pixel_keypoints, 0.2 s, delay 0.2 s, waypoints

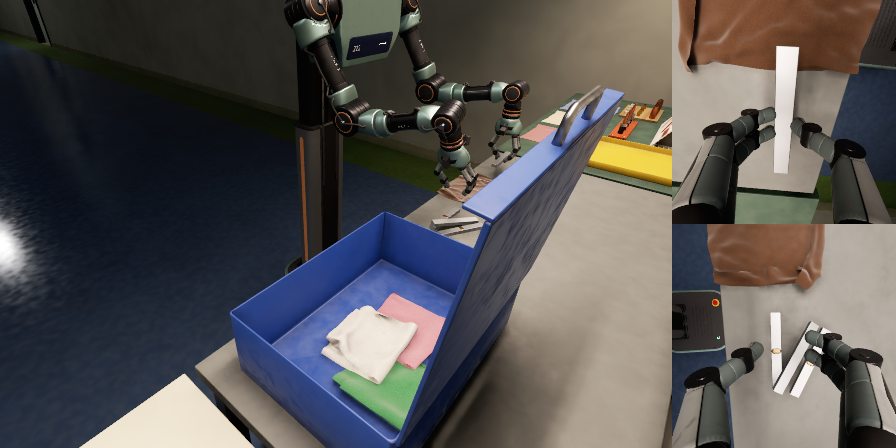R 355 -111 1162, 29 69 67, 74 28 -61, 45, tips 0 -32 145, 12 31 147, -12 31 146. L 616 -250 1462, 2 85 52, -78 -32 54, 14, tips 0 15 145, 12 -16 146, -12 -16 146. Base. Camera 1458, 0 -84 -54

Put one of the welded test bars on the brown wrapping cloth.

R615395499608439500629446500t500499500i500500500m500500500 L668362451658411450663413455t500476488i500521491m500521491 B500500500
